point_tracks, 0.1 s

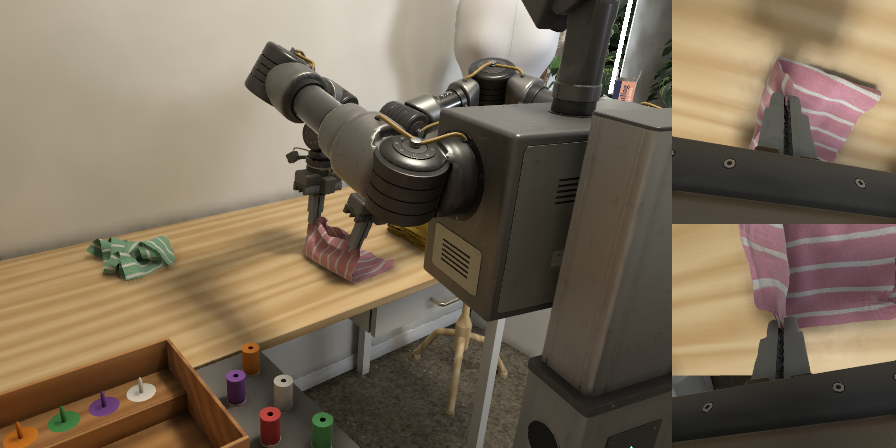R 44 42 1253, -33 83 45, 73 -8 68, 3. L -52 -13 1356, -11 92 37, 76 -16 63, 4. Base. Camera 1392, 4 -92 -39
0: (374.2, 196.0, 1.198)
1: (351.0, 242.4, 1.245)
2: (358.3, 241.3, 1.261)
10: (318.6, 169.7, 1.312)
11: (317.3, 216.7, 1.363)
12: (309.6, 218.2, 1.348)
base: (0.000, 0.000, 0.000)

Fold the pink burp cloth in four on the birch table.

0: (378.8, 197.8, 1.206)
1: (354.6, 243.5, 1.251)
2: (360.8, 242.8, 1.265)
10: (324.8, 170.5, 1.323)
11: (321.9, 217.3, 1.373)
12: (313.9, 218.5, 1.357)
